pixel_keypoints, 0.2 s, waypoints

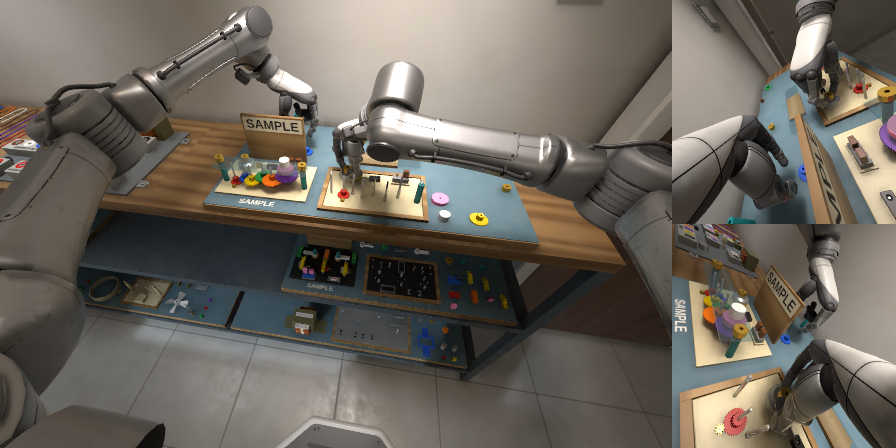R 27 -123 638, 0 68 73, -50 -63 59, 4, tips 17 36 122, 19 67 123, 7 47 71, -11 44 63. L -88 -238 713, 0 68 73, -100 7 -7, 12, tips 15 -31 134, 16 -71 135, 7 -47 80, -11 -43 71. Base. Camera 1296, 0 -68 -74

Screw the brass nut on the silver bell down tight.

R512346500512426496508413505t500500500i500501500m500500501r500500502 L460289500457362499472361500t500500500i500500500m500500500r500500500 B500500500
